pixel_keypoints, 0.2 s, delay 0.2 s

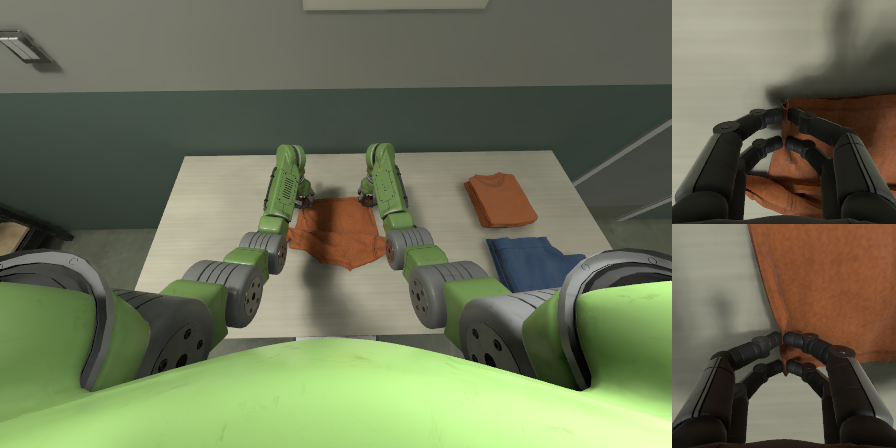R 136 -92 913, 0 45 89, -100 -1 0, 0, tips 18 -9 143, 18 7 142, -18 8 143, -18 -8 143. L -138 -85 908, 0 46 89, 100 1 -1, 0, tips 18 9 143, 18 -6 142, -18 -7 142, -18 8 142. Base. Head 0 63. Camera 801, 0 -45 -89

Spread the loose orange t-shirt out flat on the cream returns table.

R537438503535465502530465502t500525485i500468478m500465476r500535477 L461439503t500475485i500532478m500532478r500468478 B500500500
